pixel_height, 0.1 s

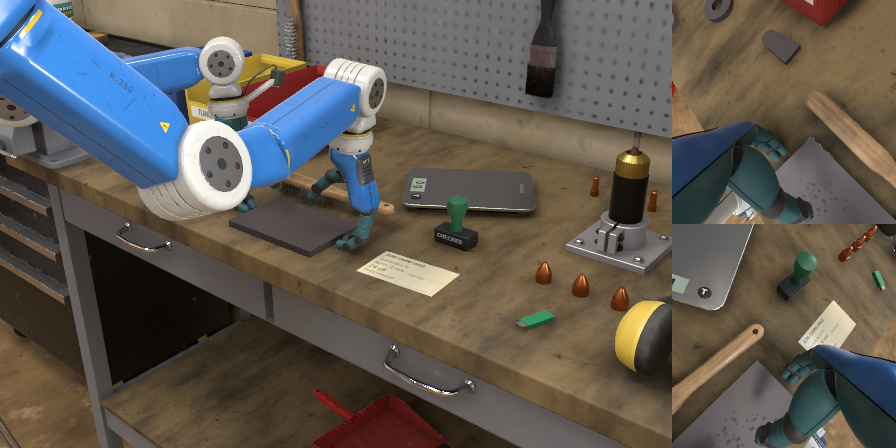R -23 509 1104, -55 73 41, 56 68 -47, 70, tips 15 4 124, 21 89 125, 4 90 125. L -141 509 1208, 48 73 -48, 55 -68 -48, 70, tips 15 -4 125, 21 -89 125, 4 -89 125. Base. Camera 550, -1 43 90, 100 3 0

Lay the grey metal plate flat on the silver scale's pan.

R319214039t500500500i500500500m500500500 L268196039500500500501t500500500i500500500m500500500
